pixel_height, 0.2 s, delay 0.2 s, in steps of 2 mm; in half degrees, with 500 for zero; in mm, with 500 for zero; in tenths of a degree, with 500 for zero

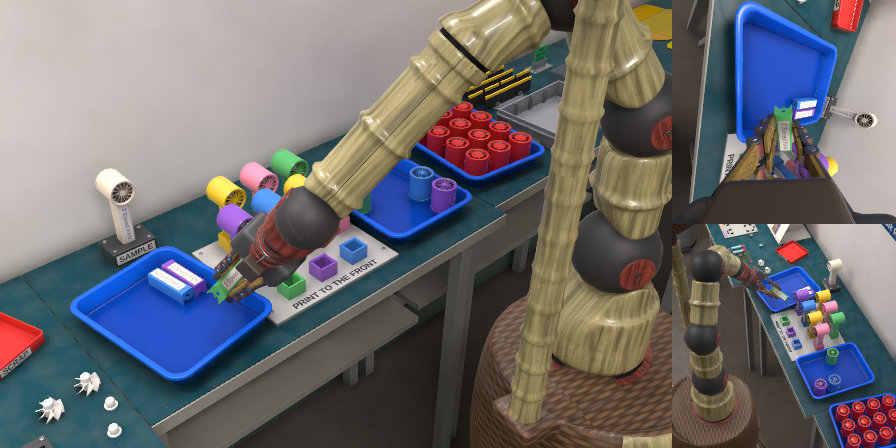R -173 759 923, -47 75 47, -69 -64 33, 24. Base. Camera 1660, -1 58 82, 100 1 0

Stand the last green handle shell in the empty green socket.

R250267453474558555495 B500500500
